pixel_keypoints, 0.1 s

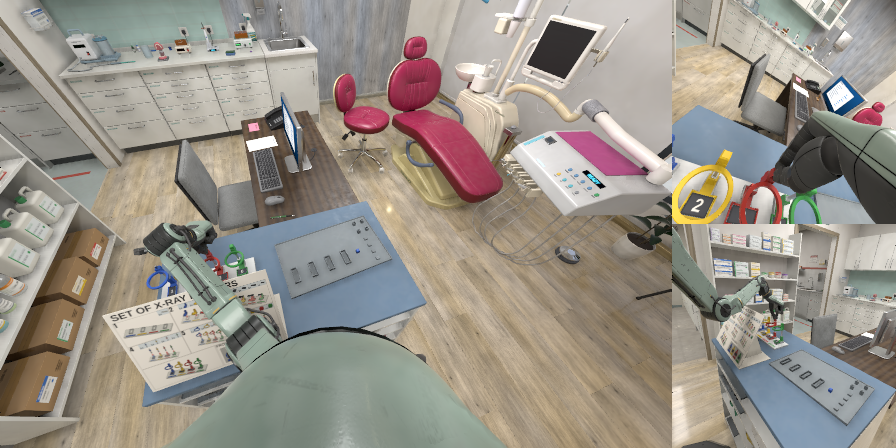R -470 87 856, -3 61 79, -11 -79 61, 0, tips 19 47 149, 22 62 150, 8 53 83, -14 49 74. Base. Camera 895, 0 -64 -77

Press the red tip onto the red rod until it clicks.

R355506506368542502370531509t500505499i500499500m500500503r500500502 B500500500
